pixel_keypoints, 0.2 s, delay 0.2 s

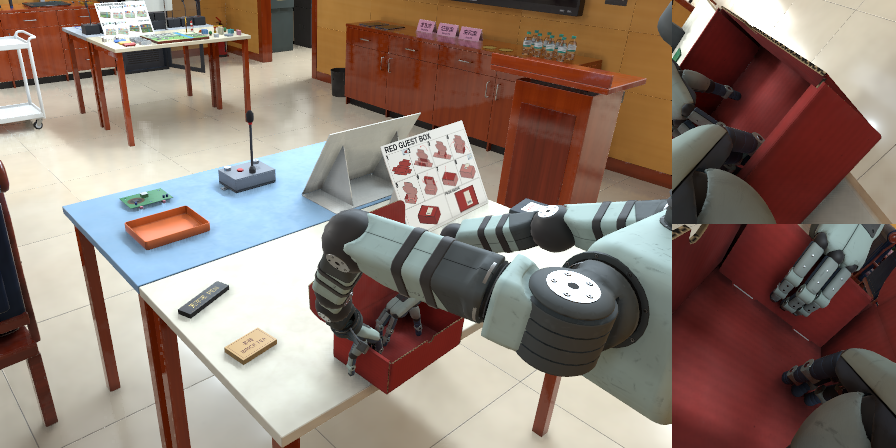R 151 258 1348, 0 93 36, -91 15 -39, 80, tips 13 -6 104, 18 87 105, 4 86 104, -11 88 102. L 55 296 1227, -10 92 38, -71 20 -67, 51, tips 13 -8 105, 18 -72 105, 3 -72 106, -10 -71 102. Base. Camera 1629, 2 -89 -45

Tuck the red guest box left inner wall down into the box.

R567603503585663503546680502t500497499i500500500m499501502r500500500 L528634493511717495530702490t500500500i500503501m500502500r500501500 B500500500
